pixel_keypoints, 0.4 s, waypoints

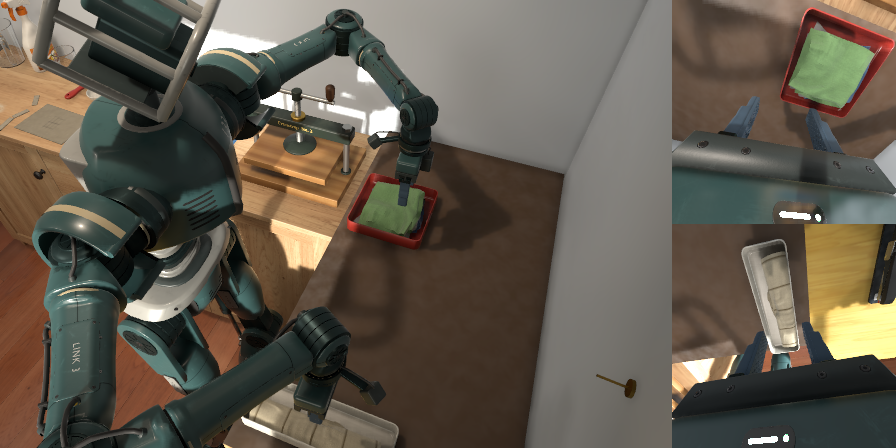R -21 283 814, -1 66 76, -32 71 -62, 50. L 163 -78 1166, -2 69 72, 31 -68 66, 66. Base. Camera 1017, 1 -66 -75

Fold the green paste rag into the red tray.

R485711500 L567422437566461447556506441 B500500500
